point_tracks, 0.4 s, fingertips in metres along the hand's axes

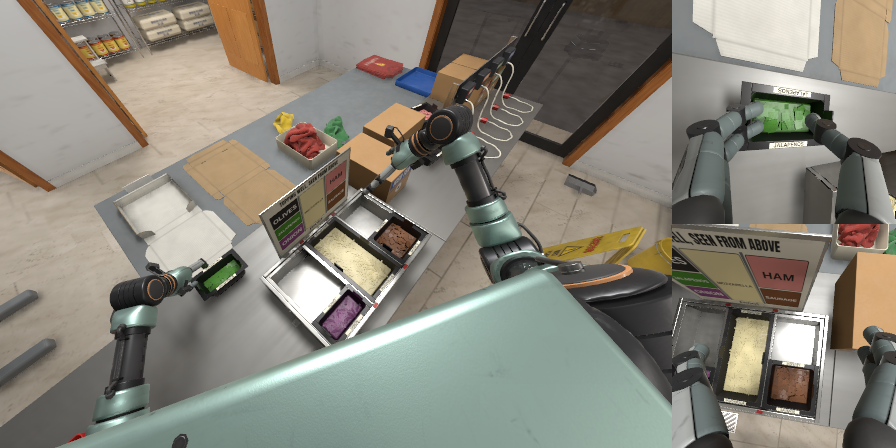R 126 -151 665, -46 23 85, 52 -71 48, 126, tips 0 -89 136, 12 88 137, -12 88 138. L -449 162 726, -7 4 100, 62 -78 8, 46, tips 0 32 146, 12 -31 147, -12 -31 147. Base. Camera 1689, 0 -55 -83
0: (407.4, 151.5, 0.562)
1: (366.3, 187.5, 0.630)
2: (387.5, 157.9, 0.700)
3 thumb: (0.000, -0.089, 0.136)
4 index: (0.012, 0.088, 0.137)
5 middle: (-0.012, 0.088, 0.138)
10: (172.4, 281.3, 0.606)
11: (203.3, 265.0, 0.728)
12: (189.8, 281.3, 0.723)
13 thumb: (0.000, 0.032, 0.146)
14 index: (0.012, -0.031, 0.147)
15 middle: (-0.012, -0.031, 0.147)
base: (0.000, 0.000, 0.000)

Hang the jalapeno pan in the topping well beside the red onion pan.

0: (407.6, 151.5, 0.562)
1: (366.4, 187.5, 0.630)
2: (387.6, 157.9, 0.699)
3 thumb: (0.000, -0.090, 0.136)
4 index: (0.012, 0.088, 0.138)
10: (195.7, 267.3, 0.626)
11: (214.6, 258.8, 0.750)
12: (197.9, 273.6, 0.729)
